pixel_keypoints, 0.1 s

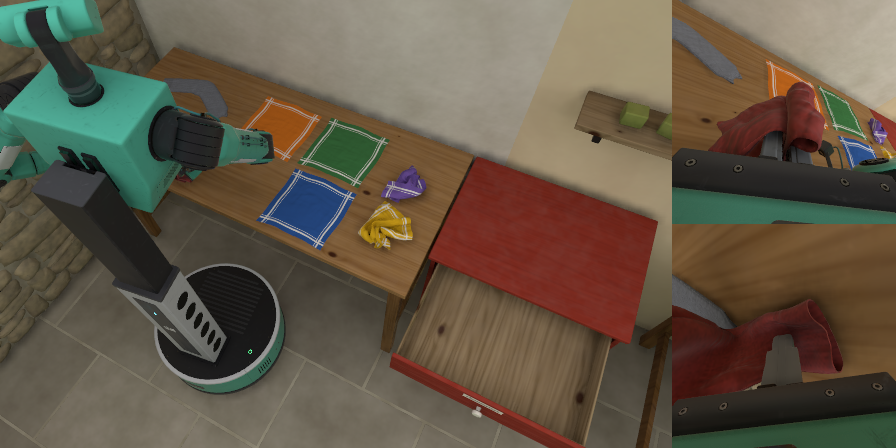R -621 -210 1989, -44 15 89, 68 70 22, 0. L -656 -360 1870, 74 -40 54, 66 27 -70, 5. Base. Camera 2385, -4 -52 -85

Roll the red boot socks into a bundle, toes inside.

R352410501344418500350426501 L296371497327357498325356494 B500500500
